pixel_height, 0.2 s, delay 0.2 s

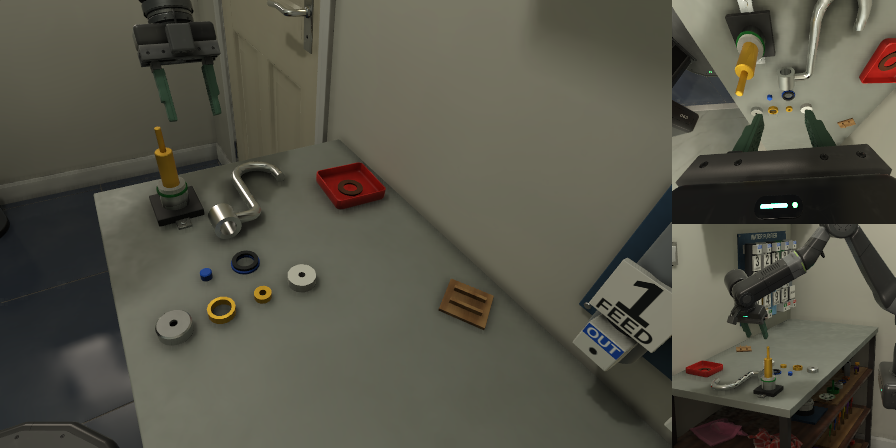R -201 284 575, 24 86 -45, 87 2 50, 56. Base. Camera 481, 5 66 75, 100 -7 0

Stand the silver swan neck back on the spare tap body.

R240147132496500501500
